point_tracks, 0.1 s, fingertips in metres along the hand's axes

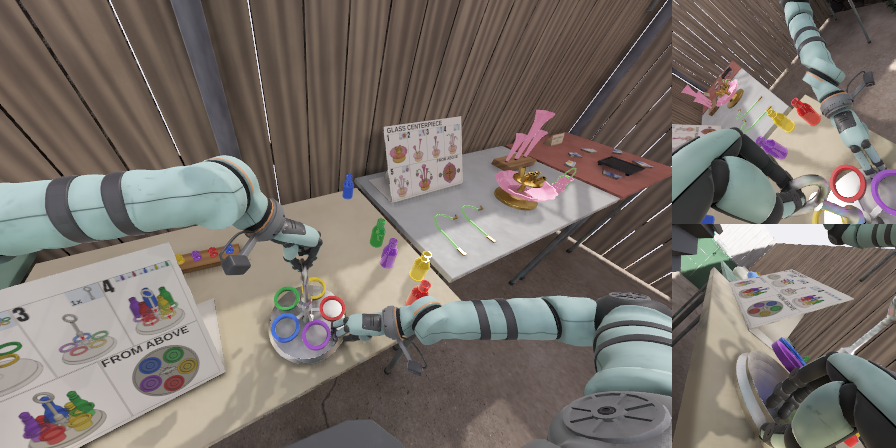R 13 262 523, -49 59 64, -86 -43 -27, 12, tips 13 27 104, 21 51 106, 5 52 105. L -59 77 415, -7 73 68, -92 21 -32, 0, tips 15 -33 103, 15 -42 105, 5 -38 53. Base. Head -18 35. Camera 571, 5 -73 -68
0: (371.3, 318.9, 0.447)
1: (346.5, 337.5, 0.527)
2: (334.6, 333.4, 0.518)
3 thumb: (0.013, 0.027, 0.104)
4 index: (0.021, 0.051, 0.106)
5 middle: (0.005, 0.052, 0.105)
10: (300.8, 215.8, 0.334)
11: (297.7, 266.0, 0.412)
12: (308.2, 263.1, 0.419)
13 thumb: (0.015, -0.033, 0.103)
14 index: (0.015, -0.042, 0.105)
15 middle: (0.005, -0.038, 0.053)
base: (0.000, 0.000, 0.000)
head: (-0.315, 0.606)

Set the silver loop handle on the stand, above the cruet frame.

0: (369.9, 320.0, 0.452)
1: (346.3, 338.7, 0.533)
2: (335.0, 335.0, 0.525)
3 thumb: (0.013, 0.026, 0.104)
4 index: (0.021, 0.049, 0.105)
5 middle: (0.005, 0.050, 0.107)
10: (301.1, 217.3, 0.337)
11: (297.8, 266.9, 0.415)
12: (308.3, 263.9, 0.422)
13 thumb: (0.016, -0.043, 0.100)
14 index: (0.016, -0.032, 0.101)
